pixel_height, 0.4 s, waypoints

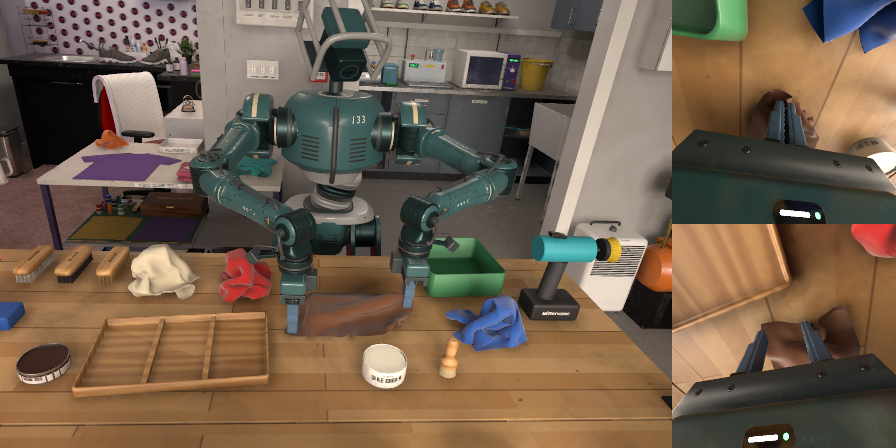R -56 583 775, -1 100 0, -3 0 100, 48. L 187 571 840, 0 100 1, 3 1 -100, 3. Base. Camera 604, 2 43 90, 100 -6 0

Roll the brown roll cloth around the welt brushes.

R292318017 L406299034499501500497 B500500500
